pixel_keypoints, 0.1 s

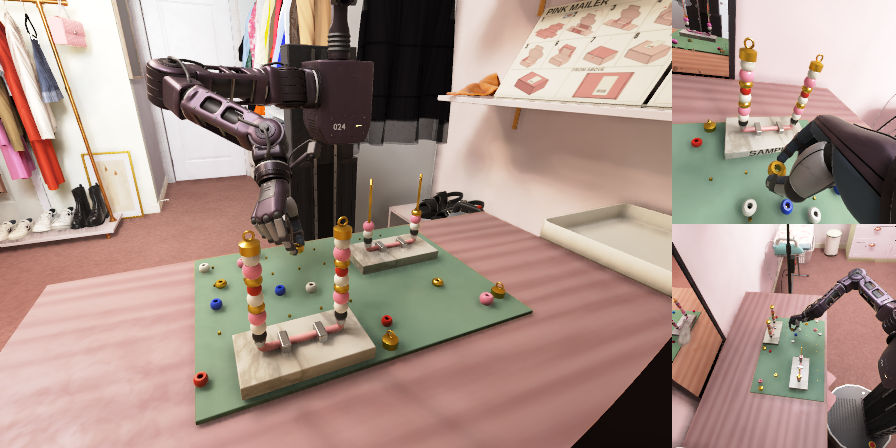R -68 36 546, 39 88 27, -27 39 -88, 8, tips 13 24 104, 13 52 105, 5 37 56, -9 35 50, -18 34 45. Base. Camera 370, 1 -91 -41

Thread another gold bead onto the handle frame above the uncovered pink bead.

R447402511478493518477500531t500506499i501494498m500500499r500500500l500500500 B500500500
